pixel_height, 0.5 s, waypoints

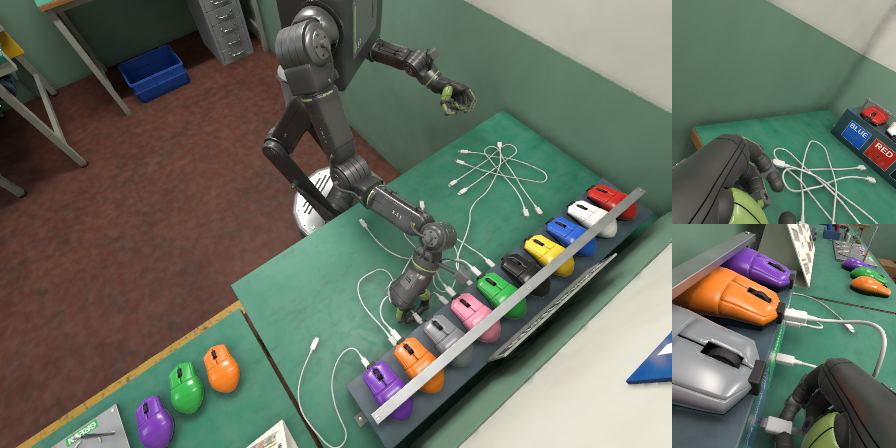R 150 826 185, 24 89 -40, -88 3 -47, 1, tips 15 34 107, 19 55 109, 7 45 63, -10 43 56, -22 42 51. L 354 759 798, 16 47 -87, -98 0 -18, 10, tips 17 -29 106, 17 -65 108, 6 -43 74, -10 -40 66, -21 -39 59. Base. Camera 855, -5 87 48, 100 5 0

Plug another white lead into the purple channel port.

R409312029500500500499t504508496i502490495m500501499r499501499l500500499 L460115096500500500501t500501500i500500500m500500500r500500500l501500499 B500500500
